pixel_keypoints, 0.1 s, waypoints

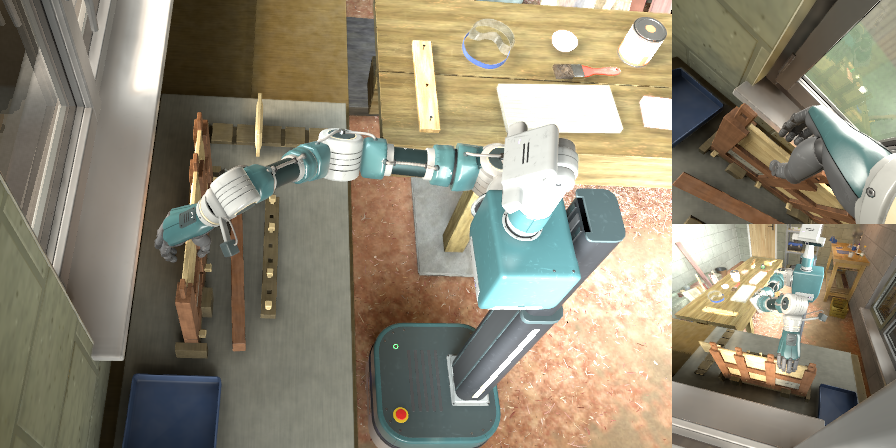R -300 60 1446, -9 49 87, -99 8 -15, 40, tips 15 19 124, 21 74 125, 4 74 126, -13 74 122, -27 77 109. Base. Camera 1615, 10 -49 -86

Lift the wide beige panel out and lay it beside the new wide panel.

R346509517364550515339553516t500505500i500493500m500493500r500492500l500495500 B500500500
